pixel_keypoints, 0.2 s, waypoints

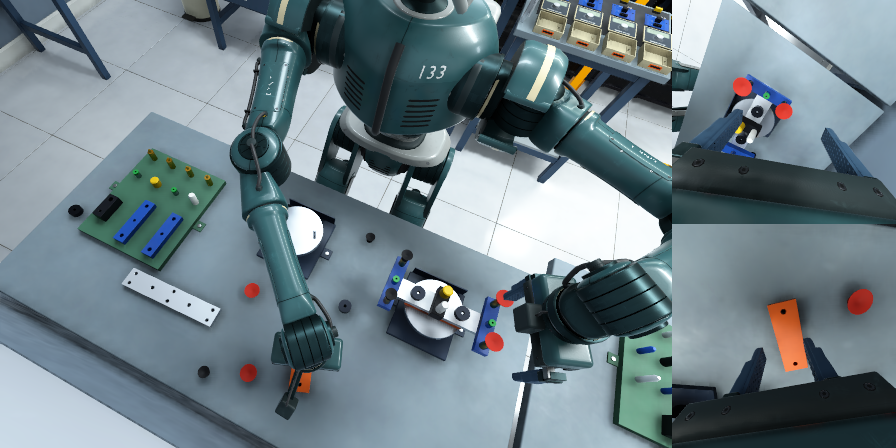R -53 253 665, -7 45 89, -99 -12 -2, 53. L 278 169 540, -5 45 89, -11 88 -45, 110. Base. Camera 757, 6 -46 -89

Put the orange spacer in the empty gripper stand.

R465686511485701509447695509 L728638500 B500500500
